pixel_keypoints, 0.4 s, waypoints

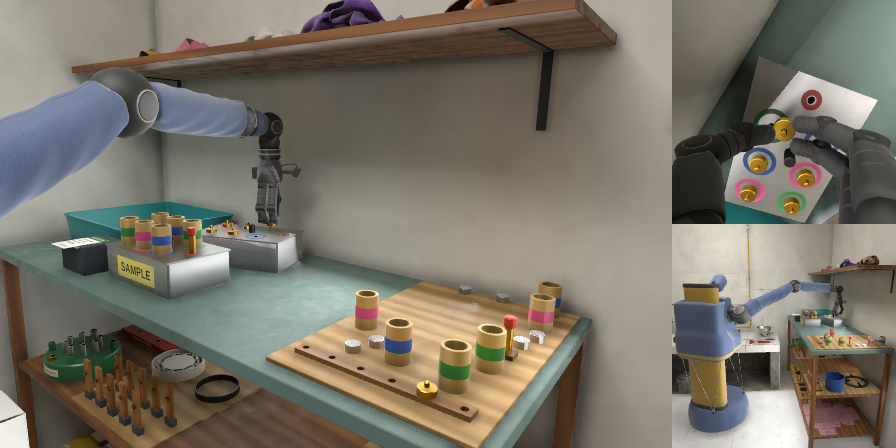R -183 -7 1361, -1 97 22, -7 22 -97, 18, tips 0 -22 160, 15 19 160, -15 18 161. Base. Camera 372, 2 -98 -19

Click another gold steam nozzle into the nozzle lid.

R432430515434491511433493521t500516491i500487493m500487493 B500500500
